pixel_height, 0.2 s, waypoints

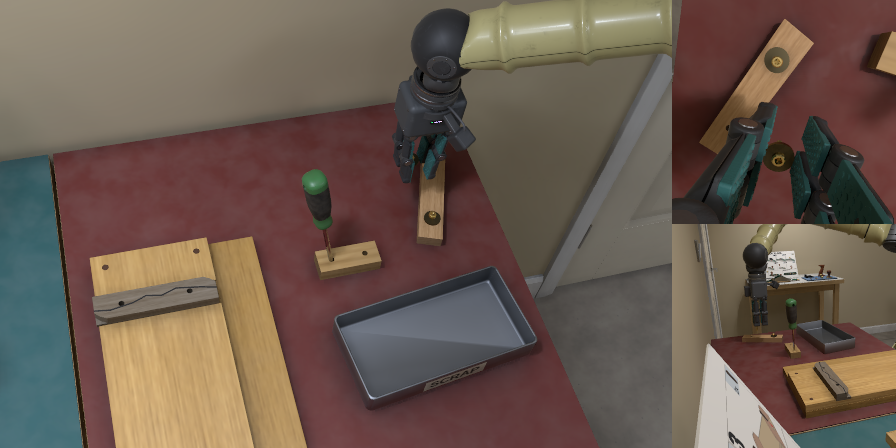R 196 998 808, -1 100 1, -97 -1 -26, 24. Base. Camera 1099, 7 82 57, 100 -8 0

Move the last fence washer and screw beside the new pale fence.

R438160089499501499493 B500500500
